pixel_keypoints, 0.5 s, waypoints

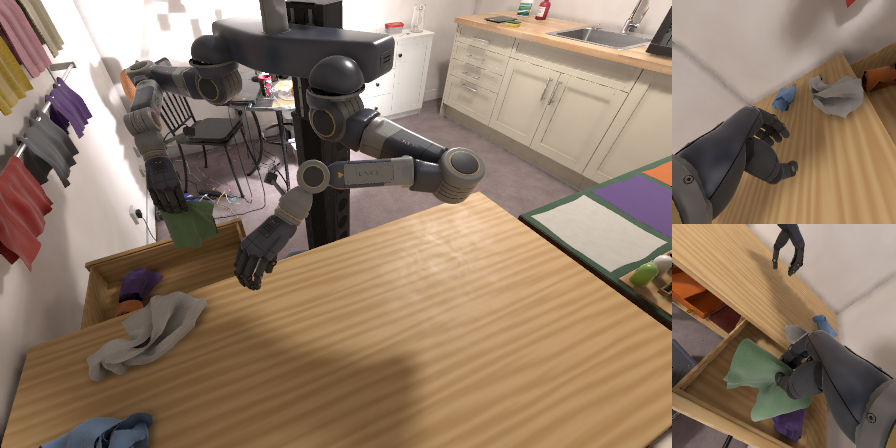R -429 -49 873, 7 79 60, 46 51 -73, 0, tips 16 40 122, 21 55 125, 4 56 124, -12 52 122, -28 54 109. L -168 105 674, -16 84 52, 68 -29 67, 39, tips 14 -20 124, 21 -74 126, 4 -74 125, -13 -75 122, -28 -77 110. Base. Camera 1449, -3 -74 -67

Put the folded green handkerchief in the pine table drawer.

R344470576358515573361520577t501504499i500497499m500499500r500500500l500501500 L423502500434562503408580497t500500500i500500500m500500500r500501500l500500500 B500500500
